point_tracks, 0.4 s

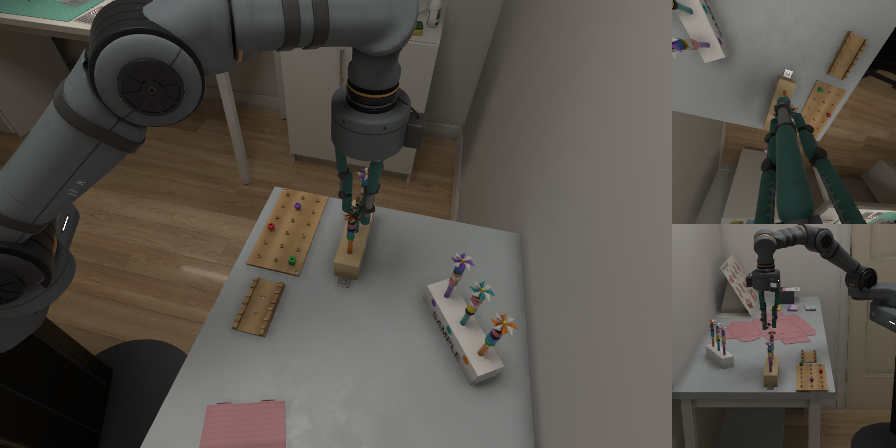R 41 -29 628, -2 64 77, -68 56 -48, 30. Base. Camera 647, 1 -64 -77
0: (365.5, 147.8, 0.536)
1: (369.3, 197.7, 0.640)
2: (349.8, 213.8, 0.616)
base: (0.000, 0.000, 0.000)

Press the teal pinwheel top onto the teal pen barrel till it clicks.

0: (361.9, 131.9, 0.572)
1: (360.7, 185.7, 0.670)
2: (353.1, 192.0, 0.659)
